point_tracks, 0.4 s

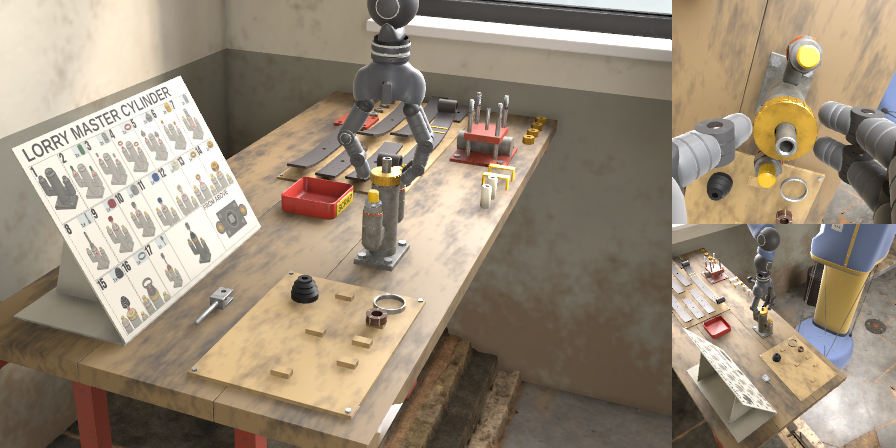R 81 -91 1354, -1 90 43, 99 8 -13, 50, tips 0 -37 177, 15 36 178, -15 36 178. Base. Camera 629, 2 -91 -41
0: (387.8, 95.0, 1.303)
1: (363.4, 165.4, 1.358)
2: (406.3, 168.3, 1.349)
3: (0.000, -0.037, 0.177)
4: (0.015, 0.036, 0.178)
5: (-0.015, 0.036, 0.178)
base: (0.000, 0.000, 0.000)

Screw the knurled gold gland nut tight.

0: (388.1, 94.6, 1.301)
1: (367.8, 171.1, 1.333)
2: (401.2, 162.0, 1.372)
